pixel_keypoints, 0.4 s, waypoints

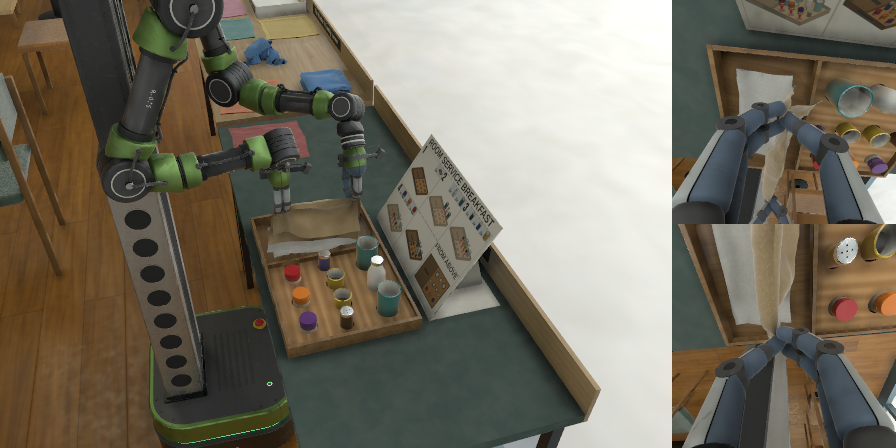R -143 -42 1588, 1 78 63, 27 60 -75, 0, tips 0 -7 146, 12 0 147, -12 4 148. L 46 -77 1626, 0 77 64, 27 62 -74, 0, tips 0 4 146, 12 -7 148, -12 -5 147. Base. Camera 1135, -1 -77 -63

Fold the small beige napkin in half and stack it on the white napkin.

R441417491444470493446480489t500526485i500481489m500478488 L518399493518459493516452493t500475485i500522489m500518490 B500500500
